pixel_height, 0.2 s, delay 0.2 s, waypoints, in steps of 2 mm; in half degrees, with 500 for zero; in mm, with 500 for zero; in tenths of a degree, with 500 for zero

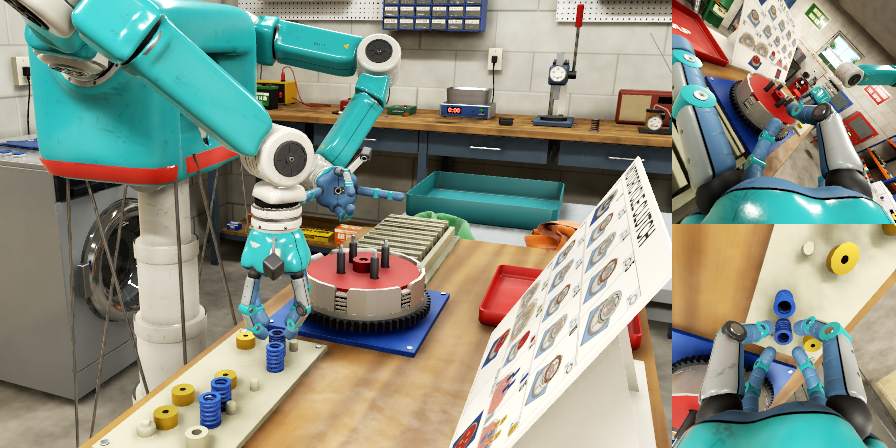R -68 342 732, -1 100 -1, -74 0 67, 33, tips 0 -23 123, 23 0 123, 0 23 123, -23 0 123. L 29 263 1064, 27 -1 -96, 1 -100 1, 12, tips 0 13 123, 96 0 109, 0 -13 123, -93 0 111. Base. Camera 1242, 0 28 96, 100 -2 0

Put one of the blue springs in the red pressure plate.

R275334442500500500501t500500499i500500501m500500500r500500500 L349199490500500500499t500500500i500500500m500500500r498500498 B500500500
